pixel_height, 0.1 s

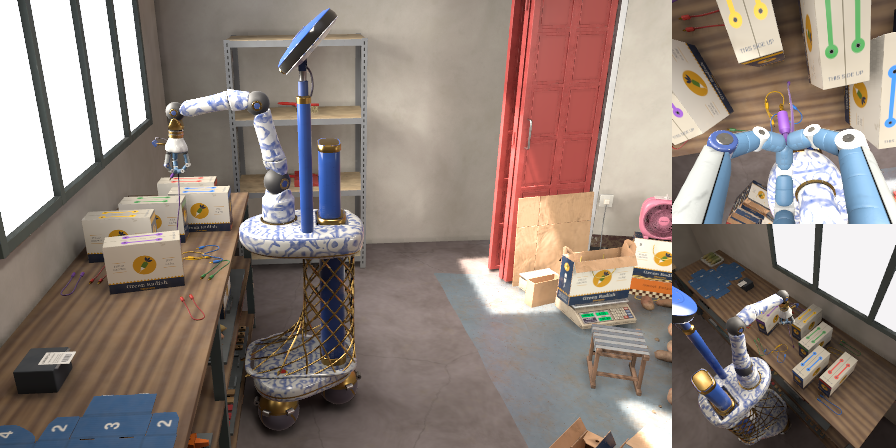R -659 690 2370, -7 100 -2, 62 7 78, 0, tips 0 -7 133, 10 6 133, -5 3 134. Base. Camera 1039, 0 36 93, 100 1 0

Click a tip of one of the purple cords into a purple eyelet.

R174163388500499504499t500506495i491495493m508495493 B500500500
